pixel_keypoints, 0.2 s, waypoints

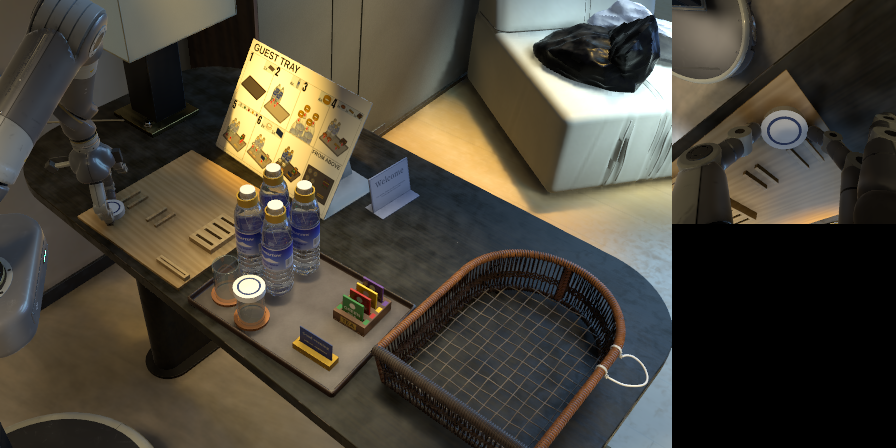R -537 -45 1767, 8 74 67, -16 -66 74, 61, tips 0 -43 176, 30 119 162, 0 42 178, -30 121 160. Base. Camera 1934, 2 -75 -66

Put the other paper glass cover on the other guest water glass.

R259410499273483502275456496t500502499i500502499m500495499r500499500 B500500500
